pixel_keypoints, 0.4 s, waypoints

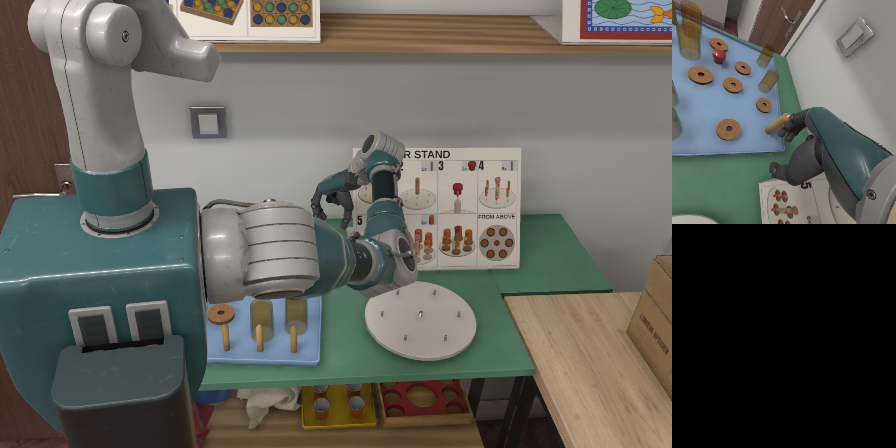R -8 -9 1425, -3 84 55, -87 -29 40, 42, tips 15 18 124, 23 75 125, 6 75 125, -10 40 66, -22 39 59. Base. Camera 1867, 4 -83 -56

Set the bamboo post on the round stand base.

R461407536471480534453469535t500499500i500500500m501500499r500500500l500500499 B500500500
